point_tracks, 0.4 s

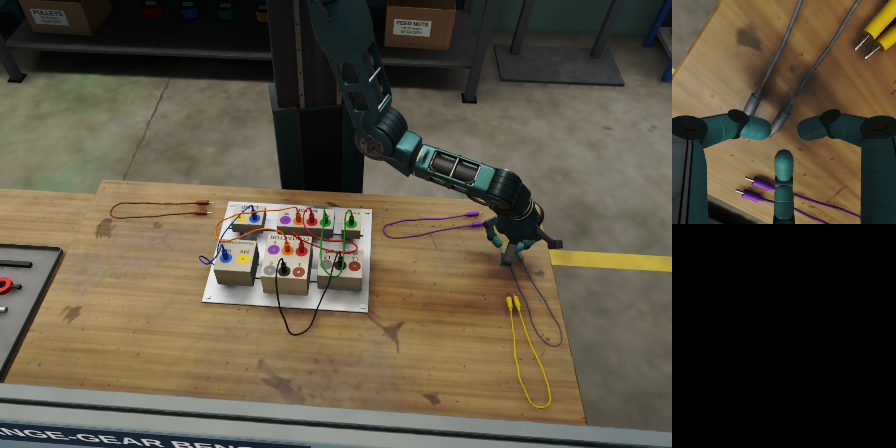R 394 66 1237, 0 63 78, -98 15 -12, 29, tips 0 -23 137, 20 11 137, -20 11 136. Base. Camera 1866, 0 -63 -77
0: (518.6, 218.3, 1.144)
1: (514.6, 249.6, 1.240)
2: (494.8, 252.9, 1.234)
3: (0.000, -0.023, 0.137)
4: (0.020, 0.011, 0.137)
5: (-0.020, 0.011, 0.136)
base: (0.000, 0.000, 0.000)

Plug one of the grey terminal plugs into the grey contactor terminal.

0: (516.3, 224.2, 1.160)
1: (512.8, 254.7, 1.256)
2: (492.9, 258.1, 1.250)
3: (0.000, -0.022, 0.136)
5: (-0.020, 0.012, 0.136)
